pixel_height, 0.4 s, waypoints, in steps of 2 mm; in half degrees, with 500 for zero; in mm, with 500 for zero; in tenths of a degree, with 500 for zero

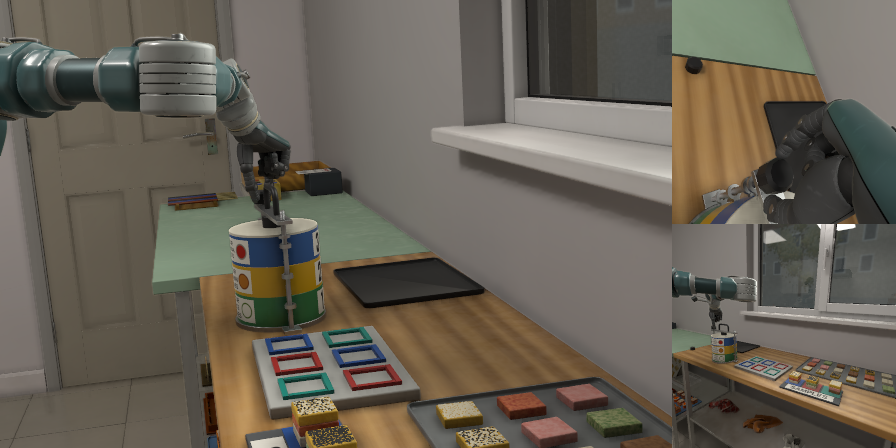R -149 220 1530, 0 100 0, 49 0 87, 21, tips 11 22 124, 19 71 125, 7 45 65, -10 41 58, -22 41 53. Base. Camera 1272, -1 18 98, 100 7 0

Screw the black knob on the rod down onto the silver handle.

R260191526500501500481t490514500i511486499m500500503r500500501l500500502 B501501500
